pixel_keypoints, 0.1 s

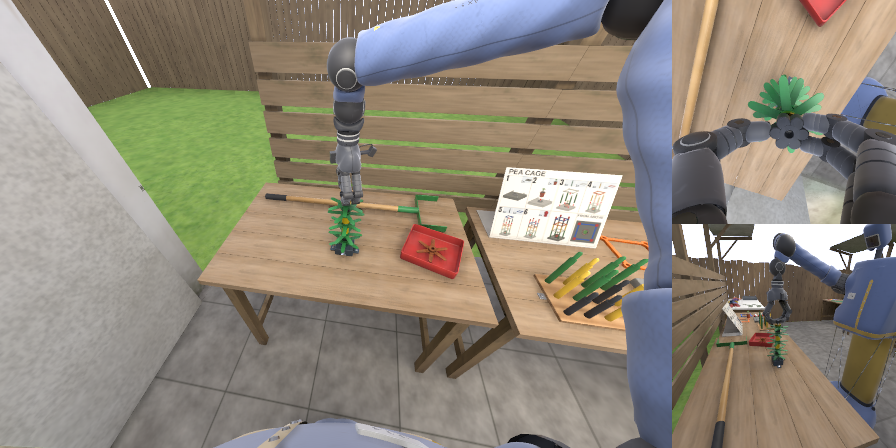R 32 -90 720, 0 73 68, 22 66 -72, 32, tips 0 -26 159, 15 29 160, -15 29 160. Base. Head 1 43. Camera 689, 0 -73 -69

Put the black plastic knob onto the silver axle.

R510406499510452493509462507t500514493i500489496m500489496 B500500500 E499500
